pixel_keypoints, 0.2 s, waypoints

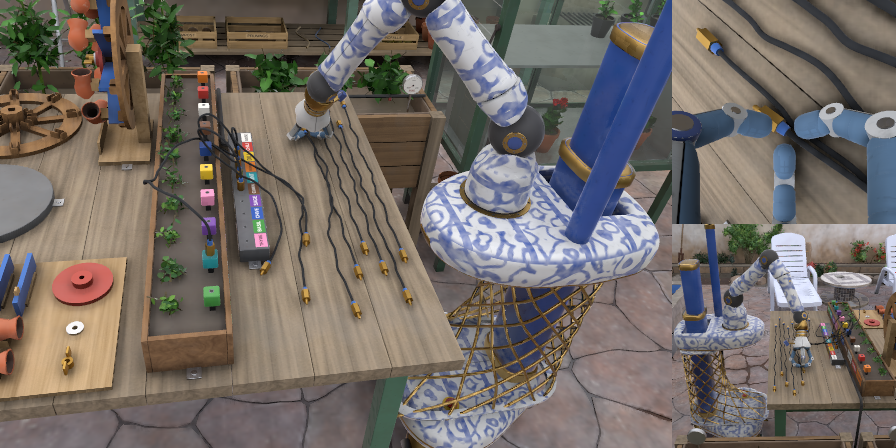R -79 -248 1550, -20 26 95, 12 96 -24, 21, tips 0 -19 133, 16 9 132, -16 10 132. Base. Camera 805, 9 -77 -63

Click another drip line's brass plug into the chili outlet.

R477331500469348501471373499t500498499i502501500m498501501 B500500500
